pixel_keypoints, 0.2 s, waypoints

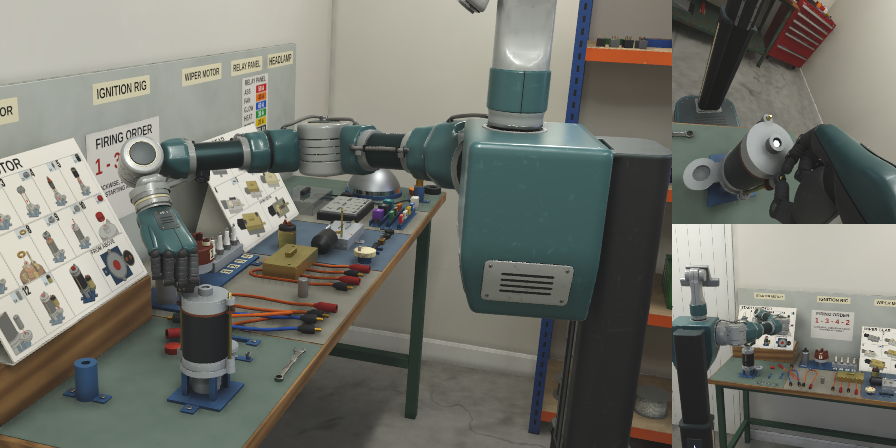R -253 110 1289, -3 96 29, 59 25 -77, 2, tips 17 34 107, 19 58 108, 6 43 74, -10 40 66, -21 39 60. Base. Camera 656, 4 -96 -28

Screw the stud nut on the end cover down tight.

R342495499342597498347602501t500498500i500495500m500500500r500500500l500500500 B500500500
